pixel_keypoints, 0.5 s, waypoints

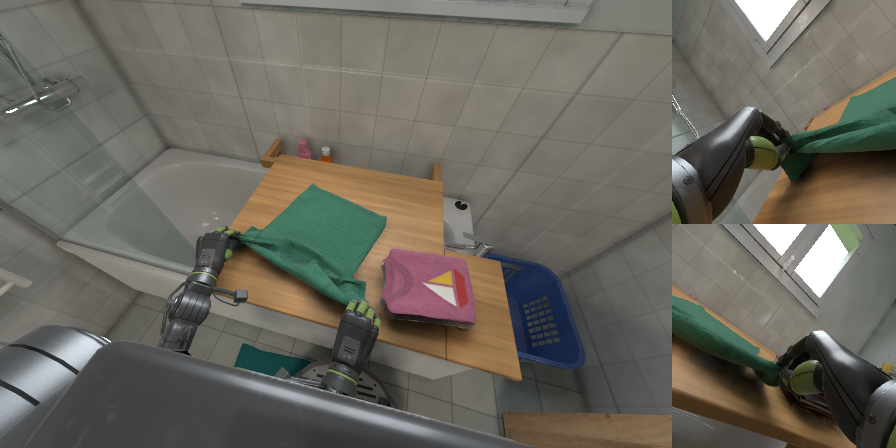R 50 199 549, 29 -16 94, 23 -95 -23, 0, tips 14 52 119, 22 57 126, 3 51 124, -12 48 122, -27 50 109. L -293 42 675, 3 -20 98, -2 98 20, 0, tips 16 -52 120, 23 -58 127, 3 -52 125, -12 -47 122, -28 -50 110. Base. Head 12 52. Camera 1369, 0 -62 -79

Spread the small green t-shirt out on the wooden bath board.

R507673500517639507523609492t501468505i499515499m501519502r500522500l499519501 L376540500399534505397506494t499532505i497487498m501481500r500477500l500481500 B500500500
